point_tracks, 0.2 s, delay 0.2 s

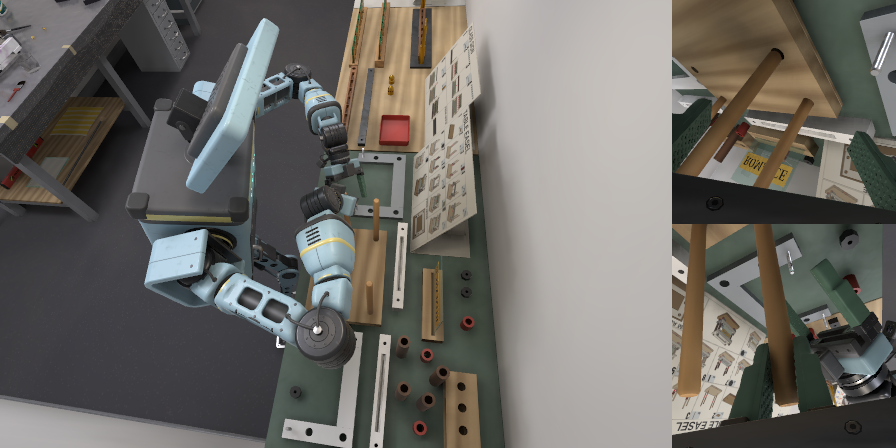R 28 -71 1023, 31 -12 94, -92 -29 27, 17. L 46 -81 1158, 25 94 23, 78 -34 53, 110. Base. Camera 1084, -9 -52 -85
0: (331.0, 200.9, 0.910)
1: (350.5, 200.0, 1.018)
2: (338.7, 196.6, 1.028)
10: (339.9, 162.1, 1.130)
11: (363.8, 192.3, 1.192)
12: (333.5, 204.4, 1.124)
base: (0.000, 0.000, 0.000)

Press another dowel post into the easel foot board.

0: (331.4, 203.1, 0.919)
1: (348.0, 201.3, 1.030)
2: (341.6, 199.4, 1.035)
